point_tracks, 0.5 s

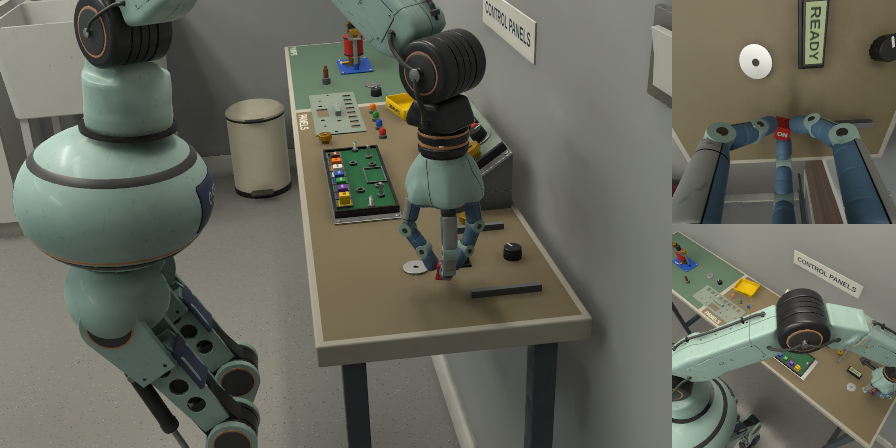R 137 49 1032, 7 90 43, 87 15 -46, 15, tips 0 -16 145, 13 7 145, -14 7 145. Base. Camera 542, -7 -90 -43
0: (442.8, 173.4, 0.980)
1: (431.0, 259.7, 1.040)
2: (457.2, 264.7, 1.024)
3: (0.000, -0.016, 0.145)
4: (0.013, 0.007, 0.145)
5: (-0.014, 0.007, 0.145)
base: (0.000, 0.000, 0.000)

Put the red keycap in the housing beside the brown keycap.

0: (428.2, 137.7, 1.005)
1: (423.2, 224.5, 1.062)
2: (437.1, 227.8, 1.051)
3: (0.000, -0.011, 0.143)
4: (0.005, 0.004, 0.141)
5: (-0.007, 0.003, 0.141)
